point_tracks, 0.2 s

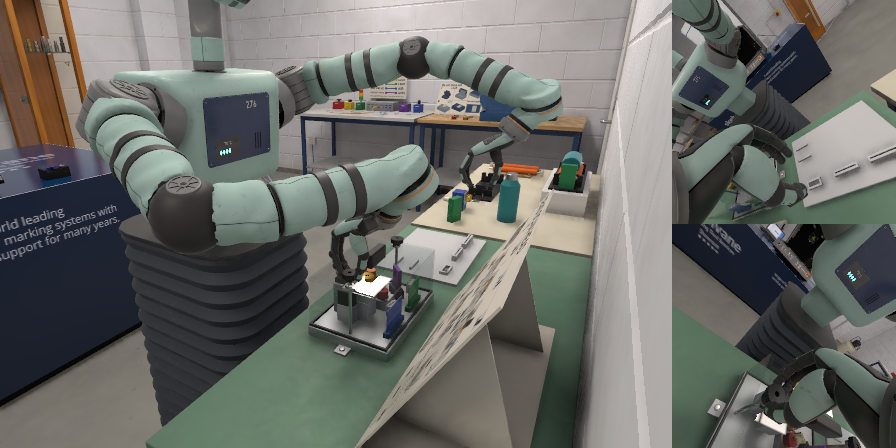R 23 79 708, 2 93 35, -69 -25 68, 19, tips 13 21 104, 20 54 105, 5 52 105. L 325 -94 950, 2 93 36, 98 6 -21, 35, tips 13 -15 104, 20 -63 106, 6 -63 105. Base. Camera 469, -2 -93 -36
0: (348.5, 201.8, 0.665)
1: (357.3, 274.0, 0.695)
2: (340.8, 266.5, 0.721)
3: (0.013, 0.021, 0.104)
4: (0.020, 0.054, 0.105)
5: (0.005, 0.052, 0.105)
10: (485.5, 126.6, 0.907)
11: (492.9, 181.4, 0.944)
12: (467.0, 180.5, 0.956)
13: (0.013, -0.015, 0.104)
14: (0.020, -0.063, 0.106)
15: (0.006, -0.063, 0.105)
base: (0.000, 0.000, 0.000)

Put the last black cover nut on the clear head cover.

0: (348.2, 202.1, 0.665)
1: (353.7, 272.8, 0.699)
2: (343.6, 268.3, 0.715)
3: (0.014, 0.032, 0.102)
4: (0.019, 0.048, 0.103)
5: (0.005, 0.049, 0.104)
10: (485.5, 126.6, 0.907)
11: (492.8, 181.3, 0.944)
12: (467.2, 180.5, 0.955)
13: (0.013, -0.016, 0.105)
